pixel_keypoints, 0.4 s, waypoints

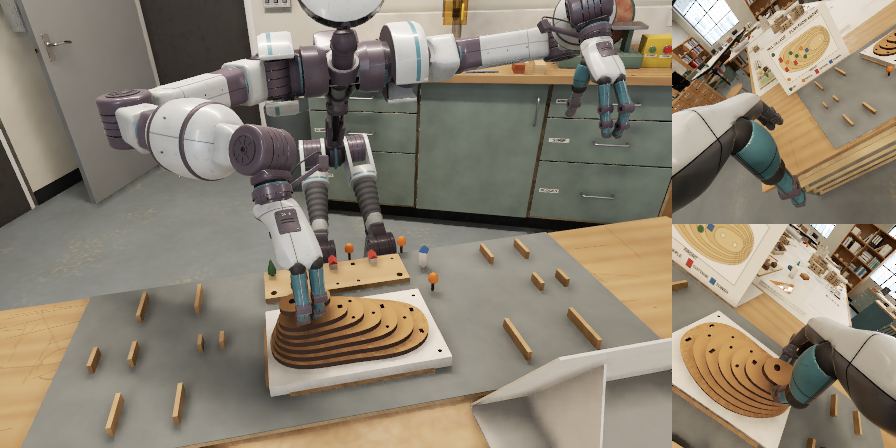R -50 124 758, 6 86 51, 30 47 -83, 42, tips 22 26 153, 30 88 155, 5 88 155. L 562 -232 1014, 6 86 51, -15 -50 85, 119, tips 21 14 152, 30 -130 154, 6 -130 154. Base. Camera 1393, -6 -86 -51

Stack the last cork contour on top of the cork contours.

R463527508466605499473631515t501514497i500490498m500494499 L764259500733330500772358500 B501500500
